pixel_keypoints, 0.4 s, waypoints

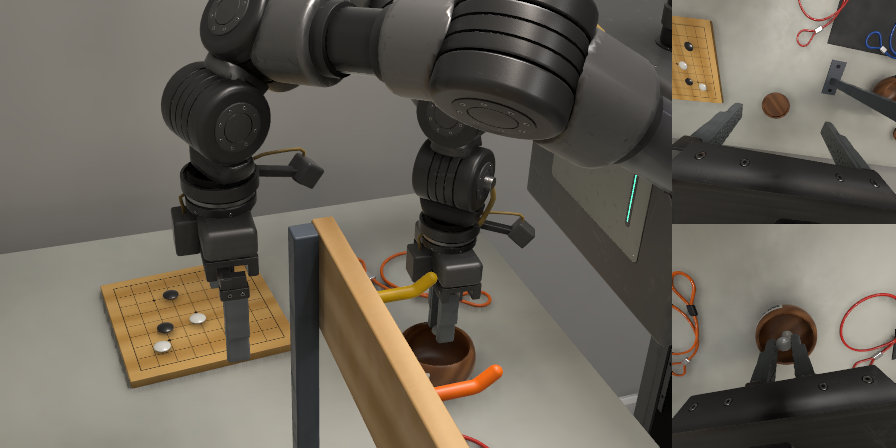R 128 122 1160, -1 86 52, 22 50 -83, 21. L -104 83 921, -1 86 52, 24 50 -83, 110. Base. Camera 784, 1 -86 -52

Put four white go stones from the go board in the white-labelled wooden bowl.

R615525500604636498614662501 L385466501
